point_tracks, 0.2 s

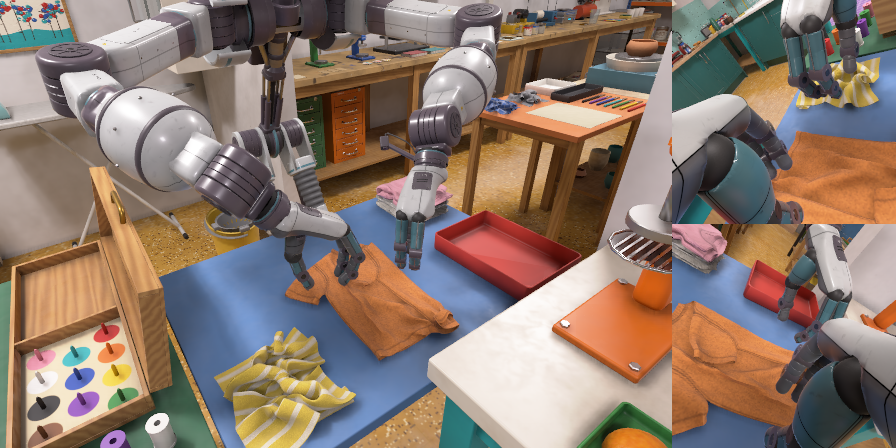R -21 92 743, 10 86 51, 95 -24 22, 40, tips 22 28 153, 30 88 155, 6 88 155. L 141 56 810, -2 90 43, 25 -41 88, 38, tips 21 -29 153, 30 -87 155, 5 -87 155. Base. Camera 585, -5 -86 -51
0: (315.5, 216.6, 0.682)
1: (307.6, 278.7, 0.737)
2: (339.3, 269.9, 0.750)
3: (0.022, 0.028, 0.153)
4: (0.030, 0.088, 0.155)
5: (0.006, 0.088, 0.155)
10: (413.0, 194.5, 0.759)
11: (408.5, 244.8, 0.836)
12: (405.5, 258.8, 0.785)
13: (0.021, -0.029, 0.153)
14: (0.030, -0.087, 0.155)
15: (0.005, -0.087, 0.155)
base: (0.000, 0.000, 0.000)

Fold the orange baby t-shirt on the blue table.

0: (322.8, 222.2, 0.672)
1: (314.3, 285.5, 0.724)
2: (346.0, 275.8, 0.739)
3: (0.021, 0.028, 0.153)
10: (396.0, 192.4, 0.769)
11: (394.2, 241.4, 0.848)
12: (388.7, 255.4, 0.798)
13: (0.022, -0.029, 0.153)
